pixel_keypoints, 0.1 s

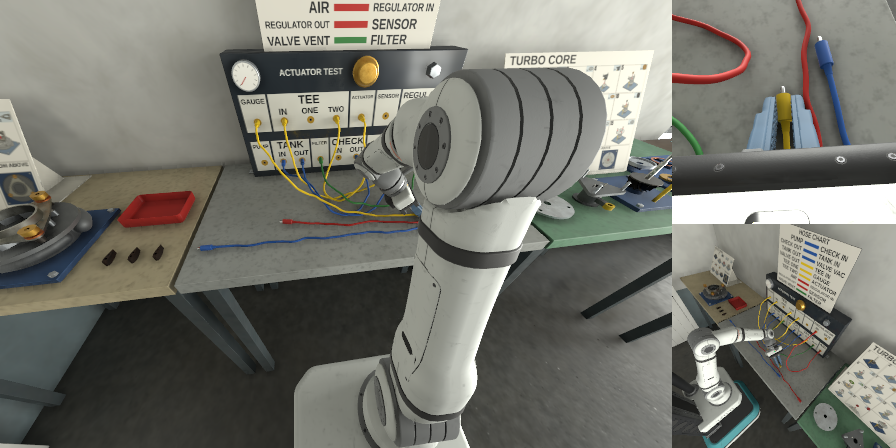R 244 -35 647, 70 51 49, 1 68 -73, 13. Base. Camera 1278, 0 -72 -69

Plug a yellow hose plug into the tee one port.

R559441494582475488584482501 B500500500
